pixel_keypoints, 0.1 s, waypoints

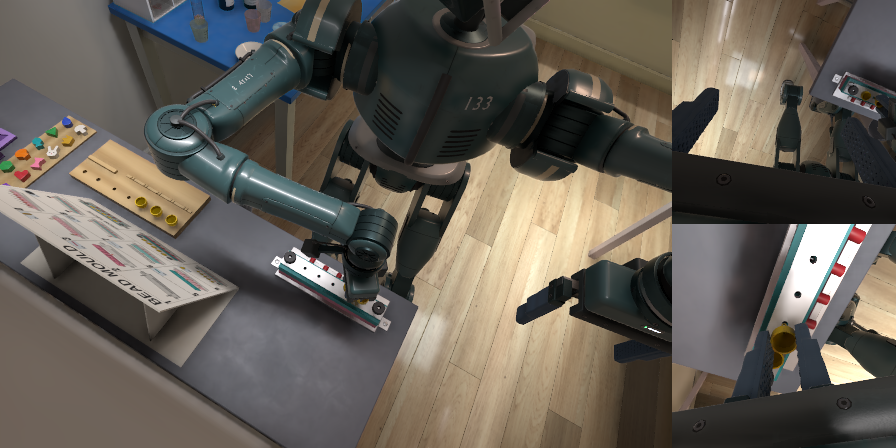R 26 117 725, -13 48 87, -10 -87 47, 21. L 281 128 449, -12 49 86, -93 -36 7, 110. Base. Camera 773, 13 -49 -86

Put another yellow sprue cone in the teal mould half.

R523554511514605512511579508 L825613500683629499790692501 B500500500
